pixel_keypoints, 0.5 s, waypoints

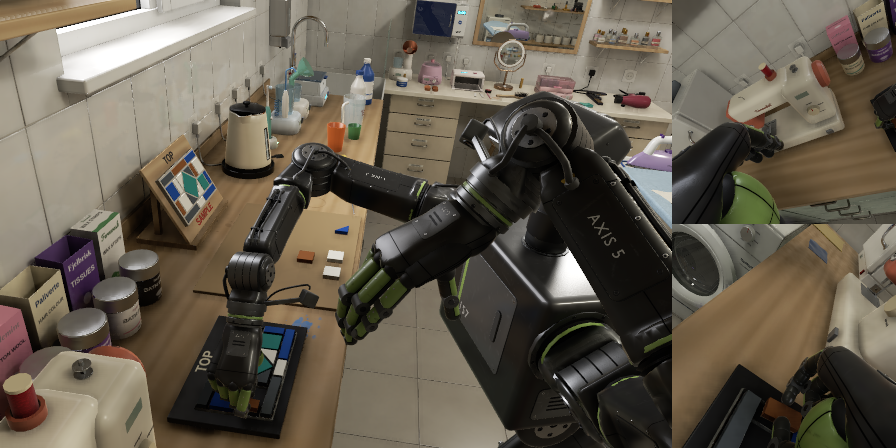R -148 302 861, -5 87 48, -11 48 -87, 6, tips 17 32 107, 18 60 109, 6 45 63, -10 43 56, -22 42 51. L 68 95 544, -7 87 48, 98 -3 20, 96, tips 15 12 123, 21 -106 124, 4 -106 125, -13 -107 122, -28 -104 102. Base. Camera 725, 7 -87 -48

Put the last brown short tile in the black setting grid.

R410686502413760499410774505t501508496i502490493m500499500r500499500l501499501 L580484500 B500500500
